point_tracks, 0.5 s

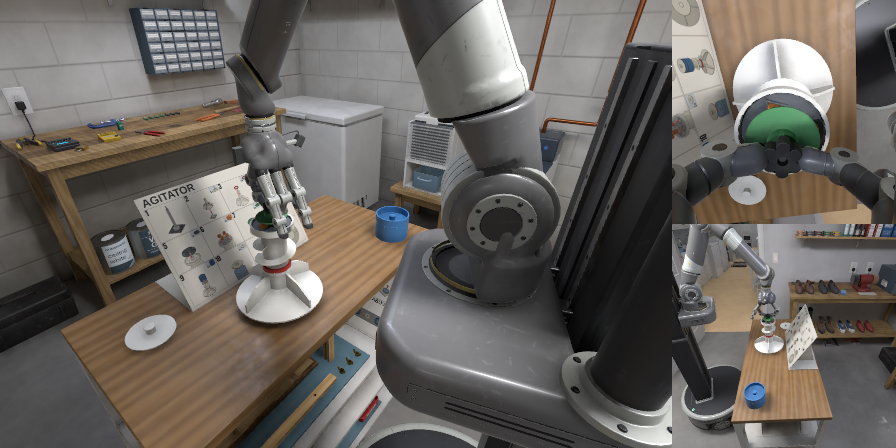R -146 -33 767, 1 87 49, 64 37 -68, 23, tips 0 -25 157, 30 99 175, 0 21 160, -30 99 175. Base. Camera 605, -1 -87 -49
0: (263.6, 156.0, 0.708)
1: (265.0, 204.8, 0.782)
2: (274.7, 211.4, 0.753)
3: (0.000, -0.025, 0.157)
4: (0.030, 0.099, 0.175)
5: (0.000, 0.021, 0.160)
6: (-0.030, 0.099, 0.175)
base: (0.000, 0.000, 0.000)

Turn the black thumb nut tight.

0: (263.4, 155.4, 0.709)
1: (266.7, 205.1, 0.778)
2: (272.5, 209.9, 0.757)
5: (0.000, 0.020, 0.160)
